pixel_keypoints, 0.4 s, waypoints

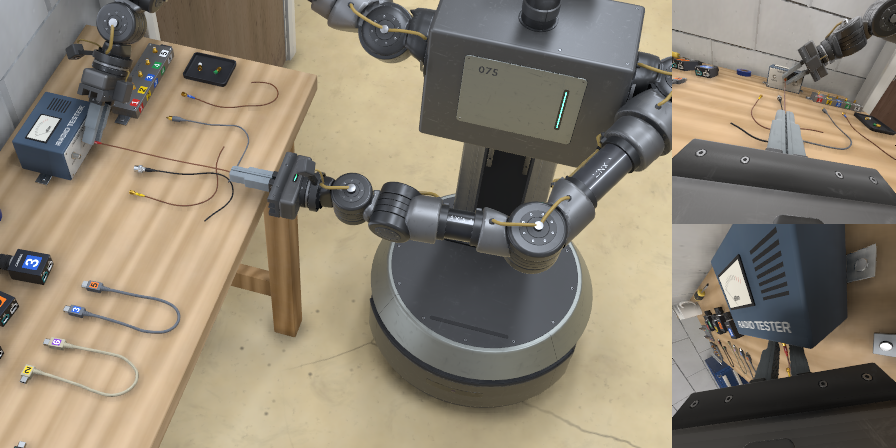R -437 -157 1750, -30 93 20, 21 -14 97, 14. L -172 -86 1703, -96 -21 16, 27 -77 58, 0. Camera 1358, 0 -60 -80

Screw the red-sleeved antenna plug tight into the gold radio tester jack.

R262286469251376501261362497 L467446500403417501399433499
